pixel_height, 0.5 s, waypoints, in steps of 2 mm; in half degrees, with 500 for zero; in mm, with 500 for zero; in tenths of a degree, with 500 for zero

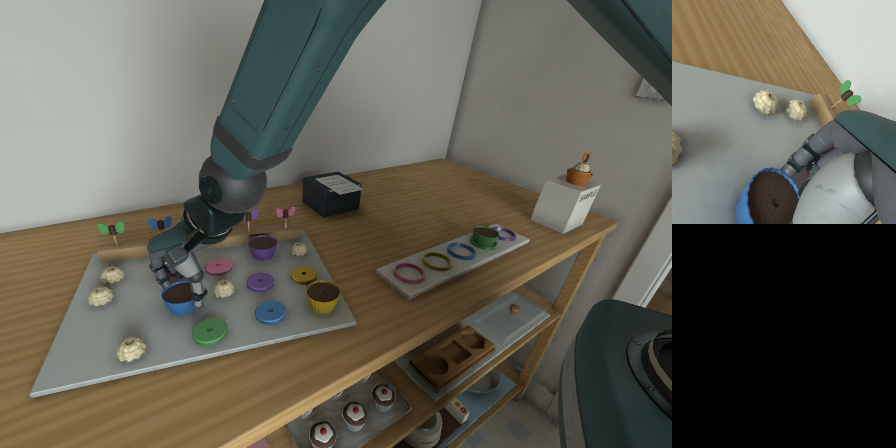R -216 355 414, 0 100 0, -88 0 48, 35, tips 15 11 125, 15 79 125, 6 43 74. Base. Camera 1213, 3 47 88, 100 -7 0

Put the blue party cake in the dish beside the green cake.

R179289431500500500482t501507499i501492499m500500497 B500500500
